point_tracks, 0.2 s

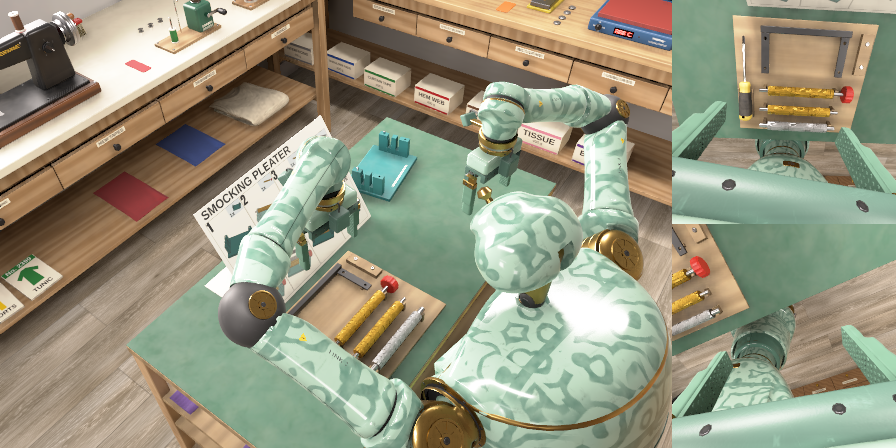R 304 -61 1188, 4 70 71, 74 -50 45, 110. L -13 42 1110, 4 70 71, 74 -50 45, 110. Base. Camera 1097, -4 -70 -71
0: (494.9, 145.3, 1.102)
1: (465.0, 208.2, 1.158)
2: (505.3, 177.6, 1.217)
10: (324.8, 198.7, 1.024)
11: (353.0, 227.7, 1.139)
12: (301.6, 263.4, 1.081)
base: (0.000, 0.000, 0.000)

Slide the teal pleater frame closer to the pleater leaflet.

0: (494.7, 144.9, 1.102)
1: (464.9, 207.9, 1.158)
2: (505.1, 177.3, 1.217)
10: (324.6, 198.8, 1.025)
11: (352.8, 227.8, 1.140)
12: (301.4, 263.5, 1.081)
base: (-0.007, -0.030, 0.110)
